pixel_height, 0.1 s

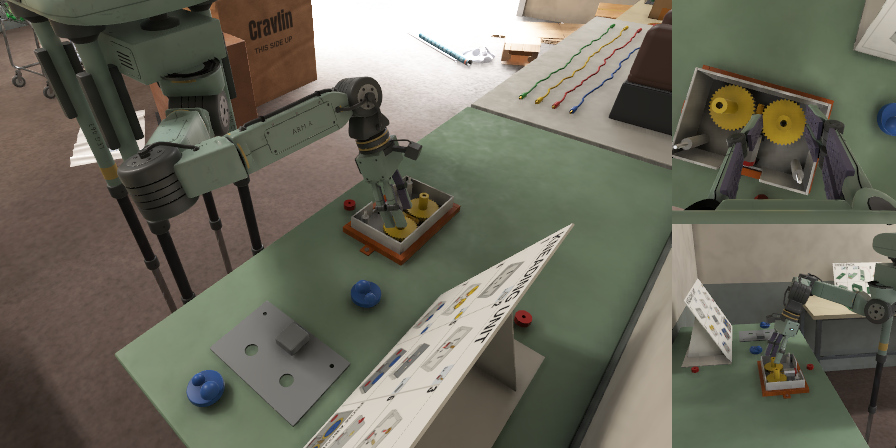R 113 553 668, 35 92 -18, -46 0 -89, 54. Base. Camera 622, -2 66 75, 100 3 0

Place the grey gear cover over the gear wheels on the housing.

R397199102500508500500 B500500500
